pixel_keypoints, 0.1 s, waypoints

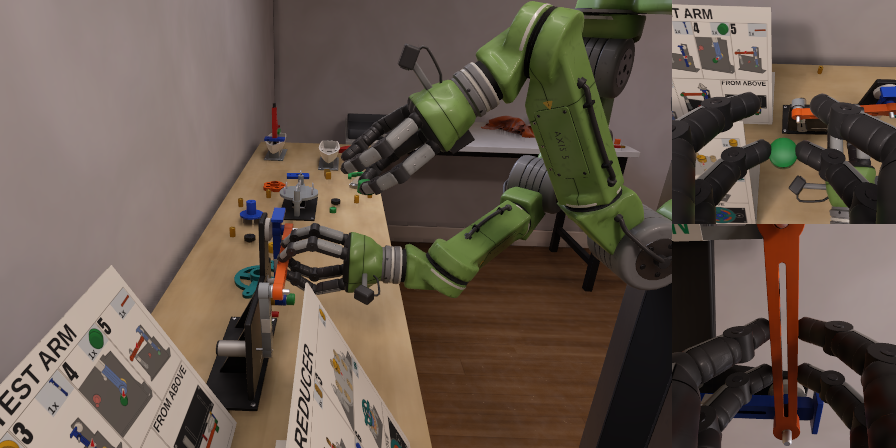R -76 55 793, -100 -6 4, 3 -84 -55, 13, tips 18 -14 146, 18 15 145, -18 15 146, -18 -14 146. L 30 -67 623, -81 54 24, 1 -39 92, 33, tips 18 25 147, 18 -24 147, -18 -16 145, -18 16 145. Base. Camera 1375, 3 -92 -39

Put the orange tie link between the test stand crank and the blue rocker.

R525557501451567504450533497t500492500i500508500m500508500r500493500 L604333501523409504523429498t500500500i500500500m500517493r500483493 B500500500
